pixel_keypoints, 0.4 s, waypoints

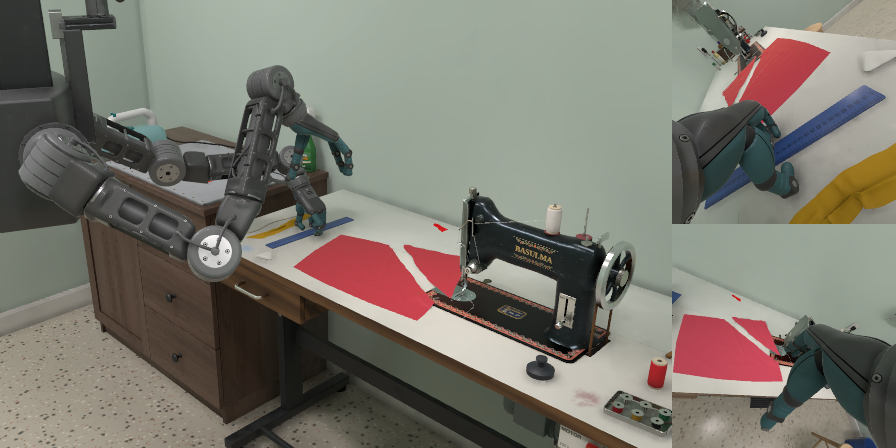R -38 -113 1540, 0 93 38, 93 -14 34, 96, tips 15 -12 123, 21 106 124, 4 106 125, -12 107 122. L -77 30 2070, 0 93 38, -67 -28 69, 27, tips 16 -17 106, 16 -76 107, 6 -43 74, -10 -40 66. Base. Camera 801, 0 -93 -38

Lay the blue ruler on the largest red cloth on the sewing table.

R481338500t500500500i500500500m500500500r500500500 L472457500467512499477517502t500495500i501508501m500500500r500500500 B500500500
